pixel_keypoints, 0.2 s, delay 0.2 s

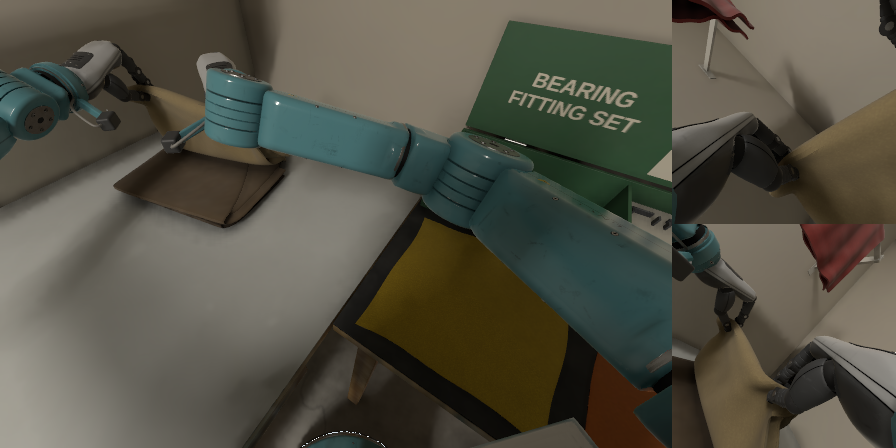R -197 -212 480, -23 5 97, -29 -96 -2, 3, tips 17 33 125, 21 50 126, 6 50 127. L -371 -264 522, 7 -6 100, -8 99 7, 2, tips 14 -33 124, 22 -49 125, 4 -51 126. Base. Head -12 50. Camera 1247, 0 -64 -77

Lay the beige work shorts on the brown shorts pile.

R366300508385365505382351507t502537482i496474487m499486492 L242278510304337506305324510t505464483i496525487m501514492 E500500
